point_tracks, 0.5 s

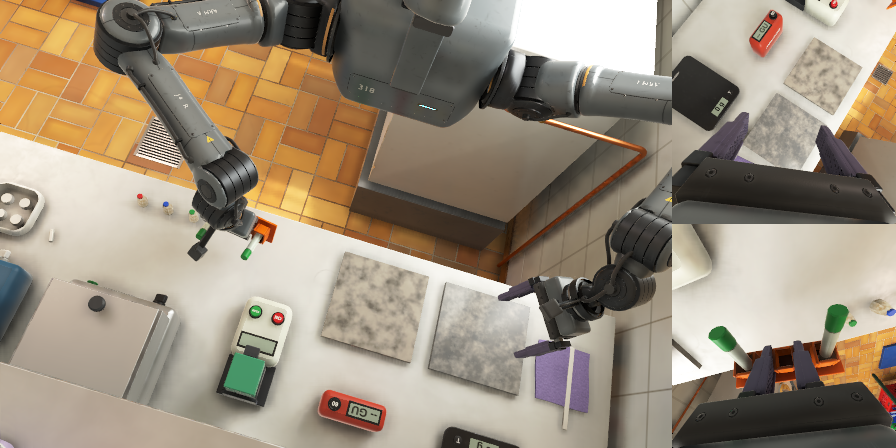R -206 7 1119, -3 20 98, -91 -41 6, 28. L 324 181 968, -55 42 73, -15 -90 41, 94. Base. Camera 2036, 12 -37 -92
0: (226.4, 213.8, 1.001)
1: (246.5, 230.8, 1.118)
2: (225.8, 221.5, 1.120)
10: (572.6, 302.6, 0.881)
11: (506.1, 293.2, 0.991)
12: (524.1, 355.1, 0.944)
base: (0.000, 0.000, 0.000)

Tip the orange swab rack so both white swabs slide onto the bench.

0: (229.0, 229.7, 1.047)
1: (251.2, 228.7, 1.165)
2: (243.4, 224.1, 1.167)
10: (572.6, 302.6, 0.880)
11: (506.0, 293.2, 0.991)
12: (524.1, 355.1, 0.944)
